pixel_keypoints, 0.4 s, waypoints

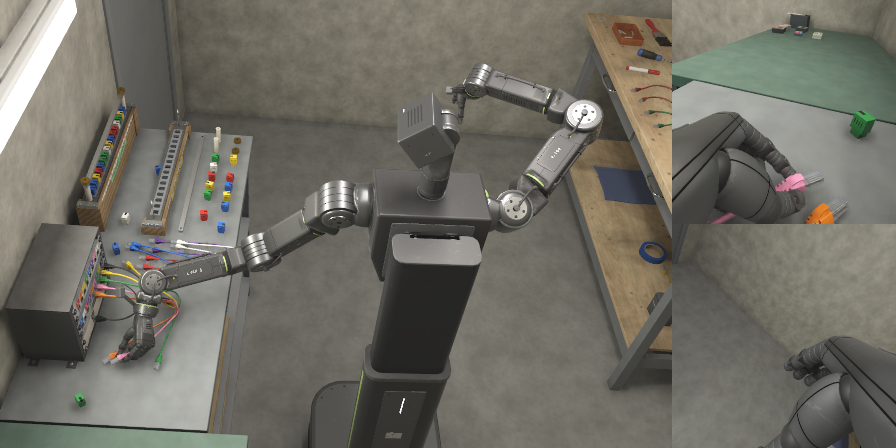R 363 -337 2105, -8 70 71, -2 -71 70, 81, tips 13 -10 103, 18 89 104, 3 90 105, -11 90 102, -24 88 86. L -543 338 1801, -66 72 20, -54 -65 54, 3, tips 12 -27 104, 14 -49 106, 5 -37 57, -8 -34 51, -17 -33 46. Base. Camera 1588, 8 -70 -71

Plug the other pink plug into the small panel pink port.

R628279500 L331615474301659478303666479t503485495i501514494m500500496r499499497l500499498 B500500500
